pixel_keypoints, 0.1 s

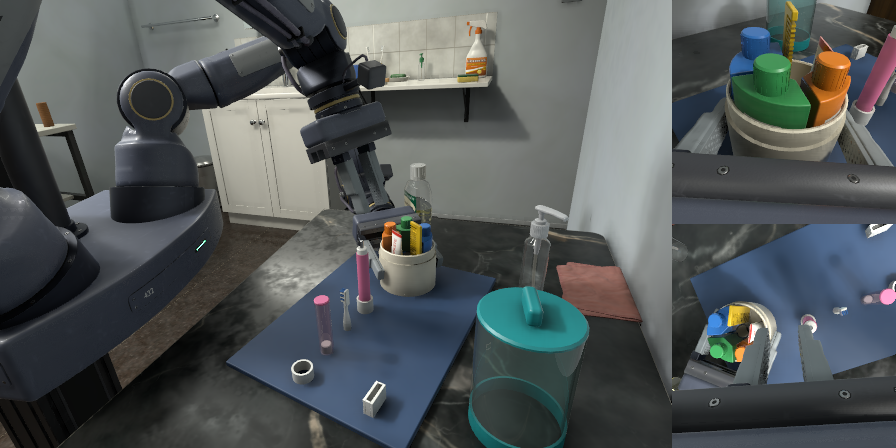R 47 -32 540, 34 92 17, -75 38 -53, 25. L 115 64 631, 27 60 -76, -96 17 -21, 89. Base. Camera 365, -8 -91 -41

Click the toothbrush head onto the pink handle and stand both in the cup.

R453361513511467487489486476 L544492500541567501599549499 B500500500
